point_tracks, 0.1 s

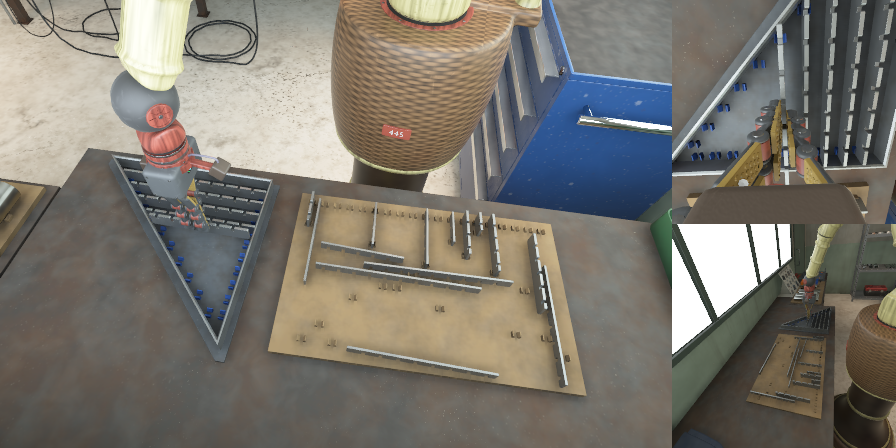R -261 -8 763, -4 56 83, 17 -81 56, 4. Camera 714, 4 -56 -83
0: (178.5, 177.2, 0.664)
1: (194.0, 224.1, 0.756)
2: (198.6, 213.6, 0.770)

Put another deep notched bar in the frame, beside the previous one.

0: (181.1, 182.2, 0.674)
1: (196.4, 227.1, 0.768)
2: (200.1, 218.5, 0.779)
